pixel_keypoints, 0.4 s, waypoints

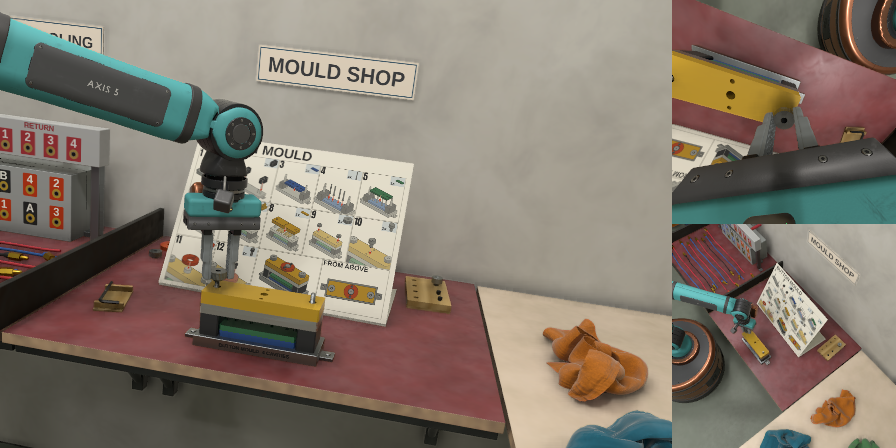R -187 74 963, -11 96 24, -92 -1 -40, 26. Base. Camera 444, 11 -96 -24

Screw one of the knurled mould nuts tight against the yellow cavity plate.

R387465502389574497376574507 B500500500
